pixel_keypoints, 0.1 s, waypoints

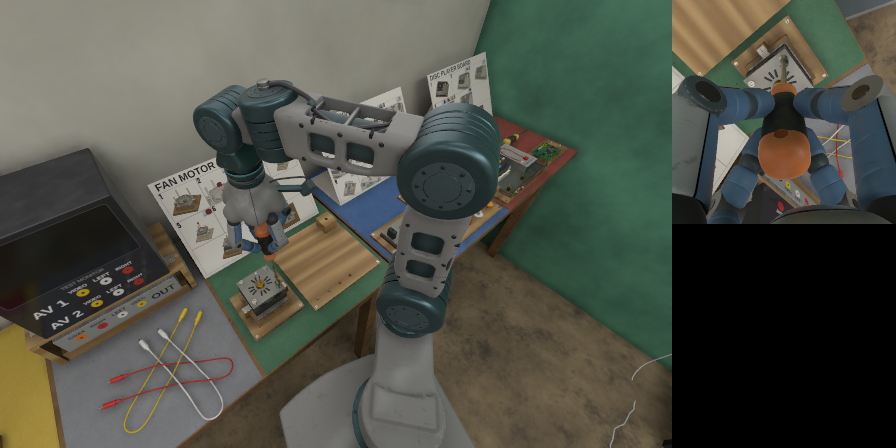R -143 31 599, 0 66 75, -68 55 -49, 27, tips 0 -23 157, 24 0 157, 0 23 157, -22 0 157. Base. Camera 1563, 0 -66 -75

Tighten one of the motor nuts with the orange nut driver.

R416455498435513493422527504t500522488i468500481m500466479r532500480
